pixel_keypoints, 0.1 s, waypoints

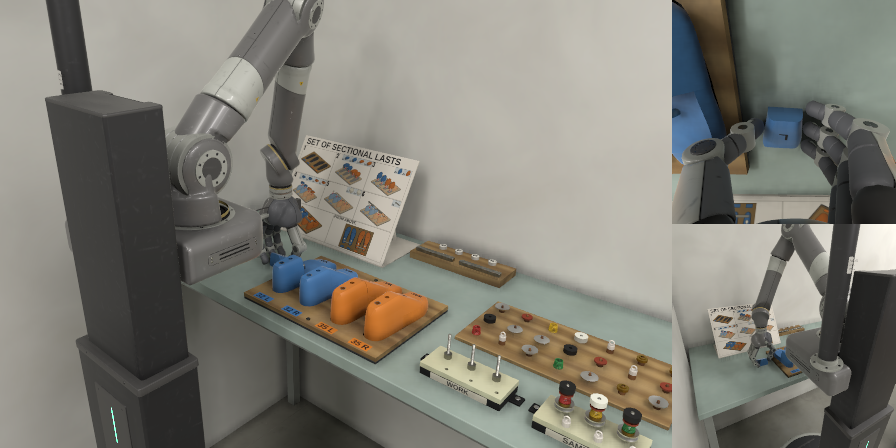R -143 89 1575, -1 92 38, -73 -27 63, 53, tips 0 -39 176, 30 37 178, 0 37 178, -30 37 178. Base. Camera 709, 1 -92 -38

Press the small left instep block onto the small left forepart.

R445487500453553504439544496t500505500i500495500m500495500r500495500 B500500500
